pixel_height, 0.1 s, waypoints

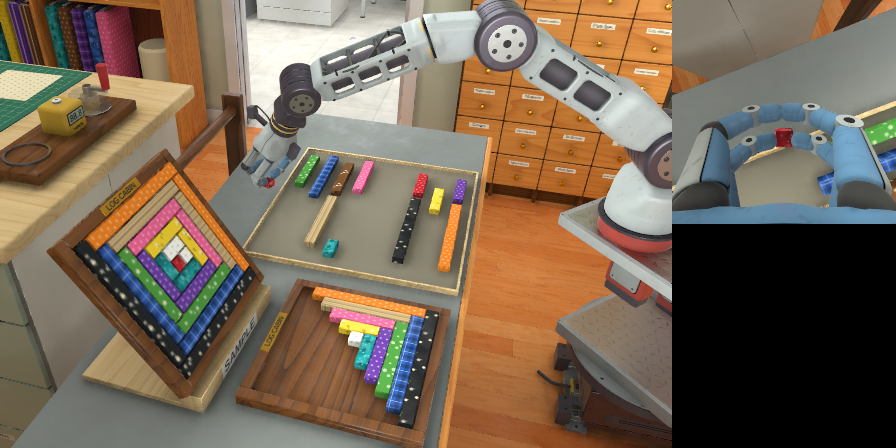R -151 704 1179, -36 90 25, 57 0 82, 0, tips 18 -8 131, 18 4 131, -18 15 131, -18 -16 131. Base. Camera 758, 1 58 82, 100 -2 0

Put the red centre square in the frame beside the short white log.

R263177064500500500500t500502499i500496498m500496498r500504498 B500500500
